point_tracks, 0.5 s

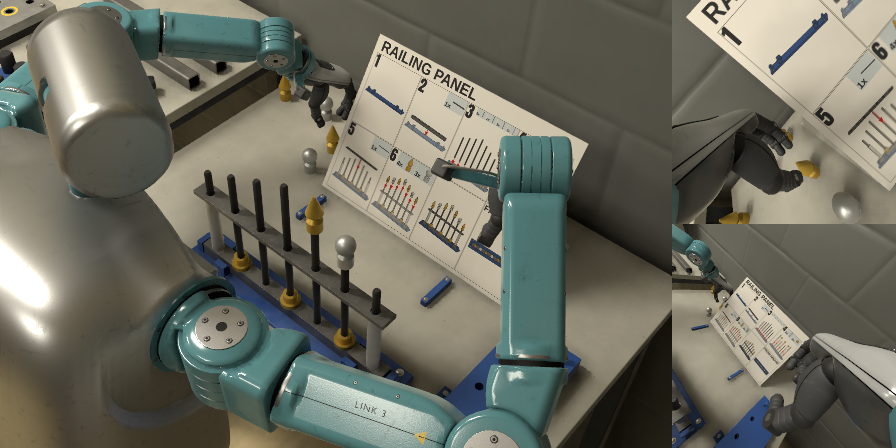R 196 -4 1059, -16 63 76, 43 -65 63, 27, tips 16 18 106, 16 76 108, 6 44 74. L -8 -203 1614, 0 69 72, -82 42 -39, 34, tips 15 -23 124, 24 -71 126, 7 -71 125. Base. Camera 1117, 0 -69 -73
0: (525.1, 152.0, 0.968)
1: (487.2, 231.9, 1.044)
2: (499.4, 207.3, 1.074)
3: (0.016, 0.018, 0.106)
4: (0.016, 0.076, 0.108)
5: (0.006, 0.044, 0.074)
10: (330.6, 62.7, 1.527)
11: (319.0, 120.5, 1.603)
12: (342.5, 110.0, 1.625)
13: (0.015, -0.023, 0.124)
14: (0.024, -0.071, 0.126)
15: (0.007, -0.071, 0.125)
base: (0.000, 0.000, 0.000)

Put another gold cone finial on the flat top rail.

0: (525.2, 152.0, 0.968)
1: (487.3, 232.0, 1.044)
2: (499.5, 207.3, 1.074)
10: (330.8, 86.0, 1.564)
11: (319.5, 141.3, 1.641)
12: (342.4, 130.9, 1.662)
